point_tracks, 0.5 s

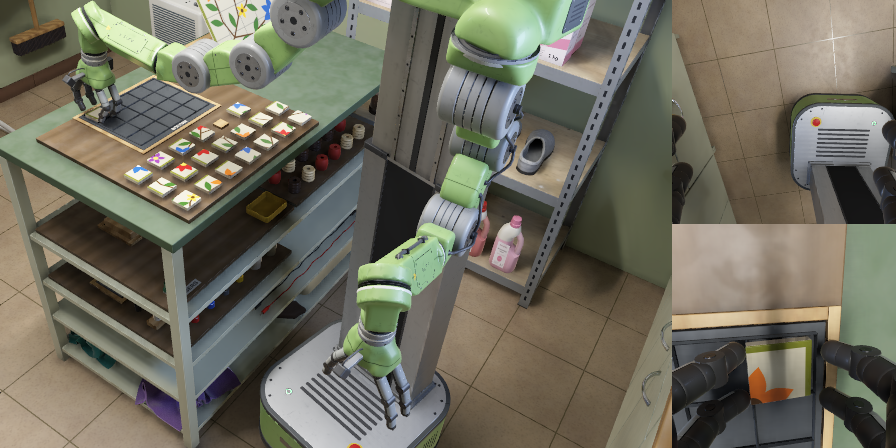R -614 -295 1766, -20 68 70, -82 -51 27, 50, tips 18 -33 147, 18 33 147, -18 33 147, -18 -33 147. L 51 283 1180, -8 75 66, -72 -50 48, 126, tips 18 74 147, 18 -74 147, -18 -74 147, -18 74 147. Base. Camera 1034, 8 -75 -66
0: (94.1, 69.0, 1.681)
1: (106.3, 114.6, 1.756)
2: (86.7, 101.9, 1.775)
3: (0.018, -0.033, 0.147)
4: (0.018, 0.033, 0.147)
5: (-0.018, 0.033, 0.147)
6: (-0.018, -0.033, 0.147)
10: (372.9, 343.5, 1.101)
11: (334.2, 362.2, 1.215)
12: (397.0, 414.7, 1.145)
13: (0.018, 0.074, 0.147)
14: (0.018, -0.074, 0.147)
15: (-0.018, -0.074, 0.147)
16: (-0.018, 0.074, 0.147)
base: (0.000, 0.000, 0.000)

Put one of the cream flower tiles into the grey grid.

0: (92.1, 66.4, 1.681)
1: (105.8, 112.6, 1.754)
2: (85.7, 100.2, 1.775)
4: (0.018, 0.034, 0.147)
10: (372.8, 343.4, 1.101)
11: (334.0, 362.1, 1.216)
12: (396.8, 414.6, 1.145)
base: (0.000, 0.000, 0.001)
